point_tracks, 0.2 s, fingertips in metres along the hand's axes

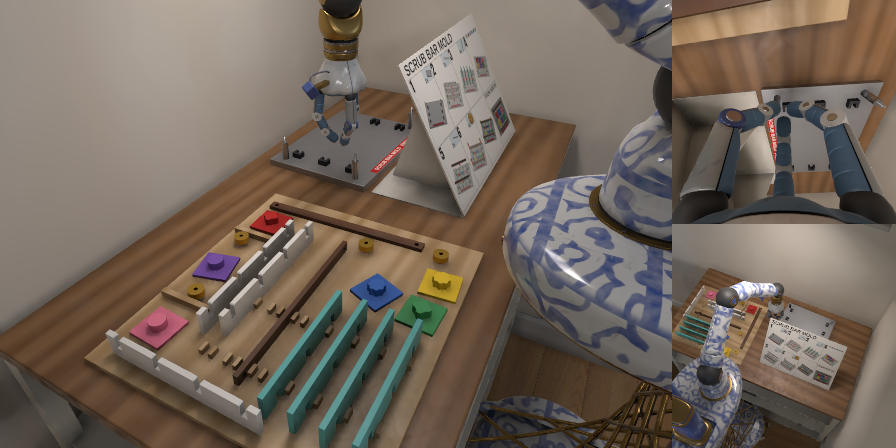R 10 -171 920, 1 81 58, -42 -52 74, 10, tips 0 -13 147, 11 6 146, -11 6 146. Base. Camera 522, -2 -81 -59
0: (339.8, 71.8, 0.850)
1: (343.4, 137.1, 0.909)
2: (336.7, 131.2, 0.931)
3 thumb: (0.000, -0.013, 0.147)
4 index: (0.011, 0.006, 0.146)
5 middle: (-0.011, 0.006, 0.146)
base: (0.000, 0.000, 0.000)

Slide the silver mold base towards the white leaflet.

0: (339.4, 70.8, 0.855)
1: (341.9, 136.1, 0.913)
2: (337.4, 129.7, 0.937)
4 index: (0.011, 0.007, 0.146)
5 middle: (-0.011, 0.006, 0.147)
